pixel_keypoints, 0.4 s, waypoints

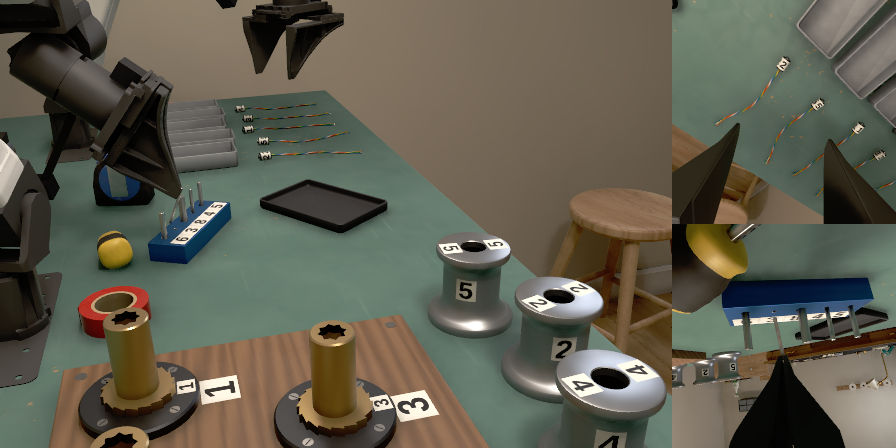R -182 -39 746, 81 53 27, -6 -38 92, 2. L -94 -236 1030, 5 91 40, -70 -26 67, 75. Camera 329, -3 -92 -40

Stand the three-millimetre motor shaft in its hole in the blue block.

R237359504334455503336448498 L430146500418263500457271500
